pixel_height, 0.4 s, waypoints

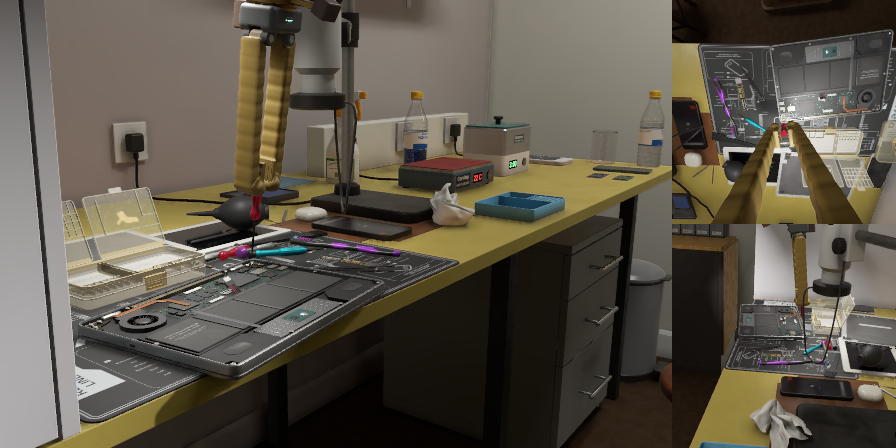R -102 139 914, -11 99 8, -49 2 -87, 12. Camera 274, 0 22 98, 100 0 0

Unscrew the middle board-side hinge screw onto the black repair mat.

R257184124501497500488
